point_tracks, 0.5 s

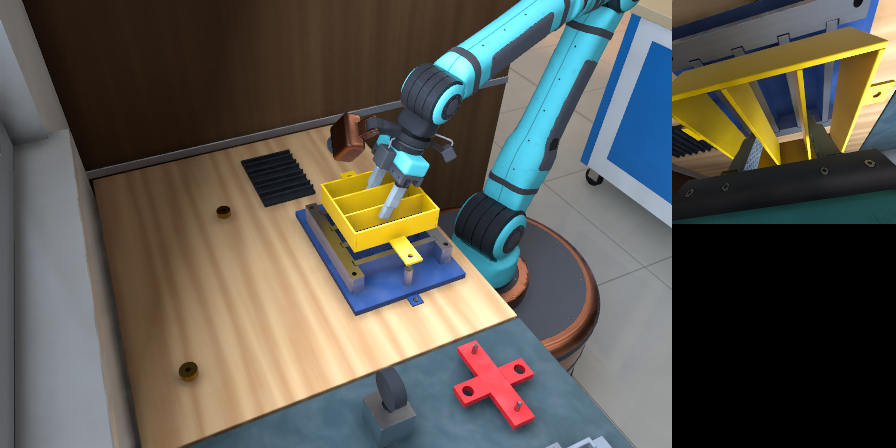R 79 -41 1036, -37 80 48, 40 60 -69, 56. Camera 765, 0 -75 -66
0: (404.5, 146.2, 0.979)
1: (368.1, 190.1, 1.062)
2: (386.2, 213.2, 1.009)

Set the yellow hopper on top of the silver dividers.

0: (404.2, 147.3, 0.982)
1: (368.8, 192.3, 1.062)
2: (384.7, 212.4, 1.017)
